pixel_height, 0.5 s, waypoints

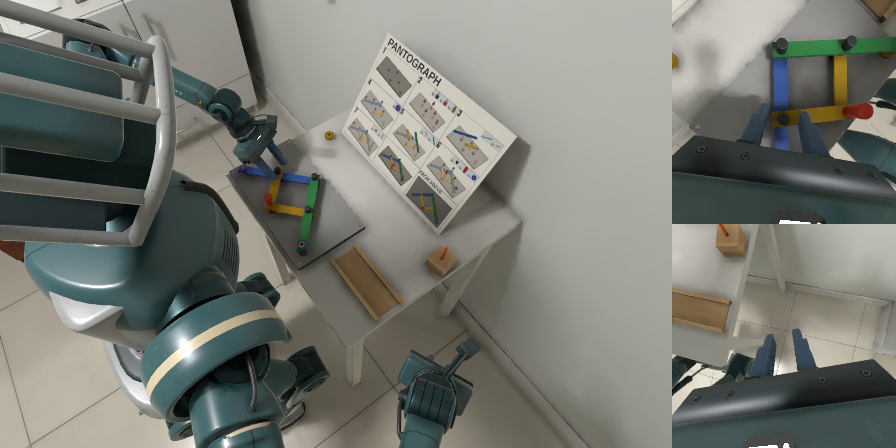R 161 812 160, 26 87 43, 86 -1 -51, 24. L -184 867 672, 46 87 -21, -43 1 -91, 42. Base. Camera 928, -3 87 50, 100 4 0

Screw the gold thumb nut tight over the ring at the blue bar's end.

R437365115500499500500 L276161079500498501501 B500500500
